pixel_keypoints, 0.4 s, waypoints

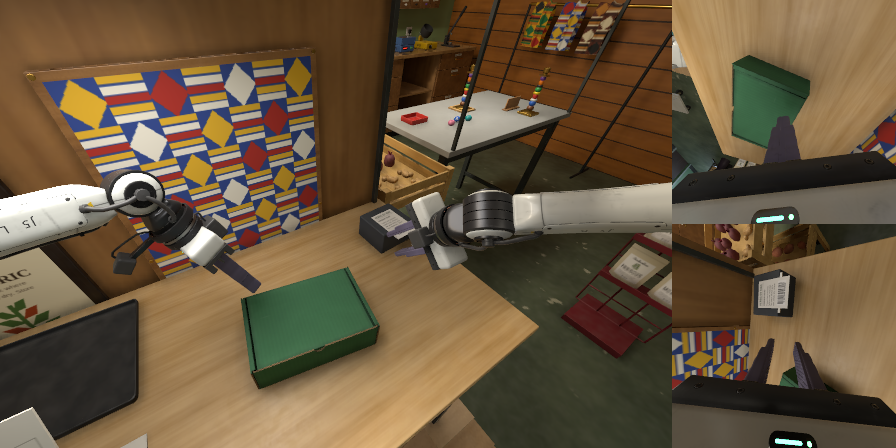R 141 42 620, -27 21 94, 37 92 -10, 36. L -167 119 537, 42 63 66, -71 -22 67, 0. Base. Camera 1364, 0 -76 -64

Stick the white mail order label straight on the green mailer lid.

R618515625579495593585525613 L362567428408606450409619447 B500500500
